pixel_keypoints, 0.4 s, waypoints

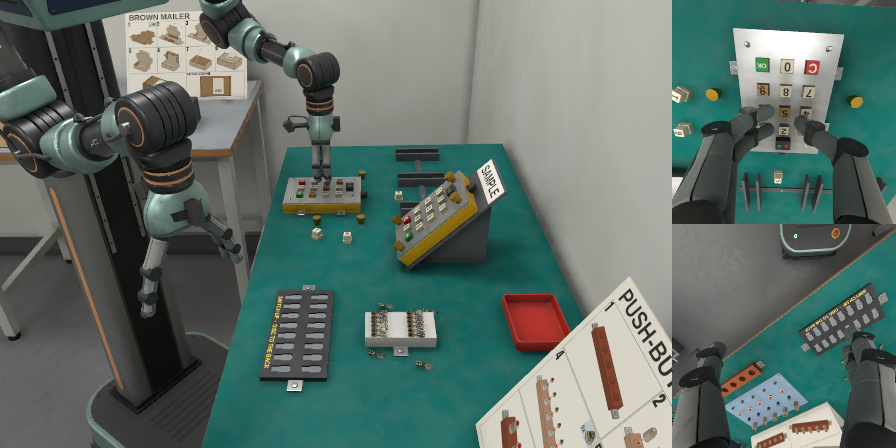R -199 73 791, 4 84 54, 61 -45 66, 126, tips 0 -75 146, 12 74 147, -12 74 147. L -28 -120 1318, 4 84 53, 5 -54 84, 21, tips 0 20 146, 12 -18 147, -12 -18 147. Base. Camera 679, -4 -84 -54

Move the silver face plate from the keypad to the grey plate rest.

R340466500 L484348500488411508486431492t500516500i500483500m500483500 B500500500
